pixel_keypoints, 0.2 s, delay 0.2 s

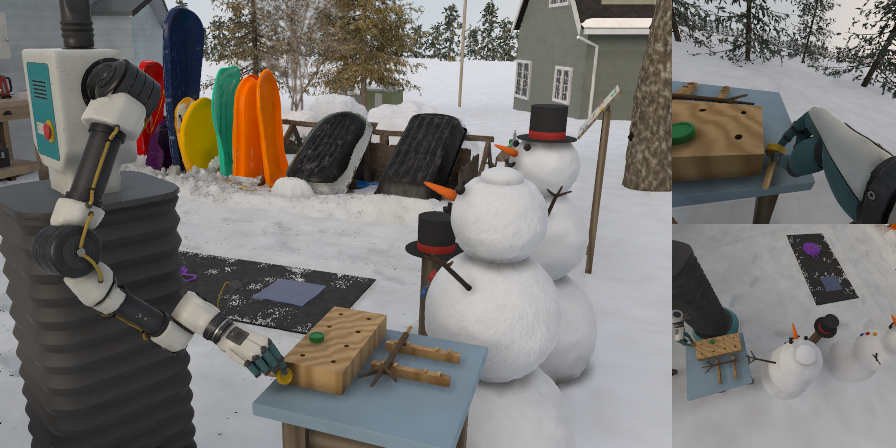R -123 314 1342, 55 75 36, 64 -10 -76, 1, tips 15 36 124, 17 59 125, 6 44 69, -10 40 61, -21 40 55. Base. Camera 1451, 0 -96 -28

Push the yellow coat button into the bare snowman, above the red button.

R408663466441720468444721471t502517495i502484494m500500496r499501496l500501497 B500500500
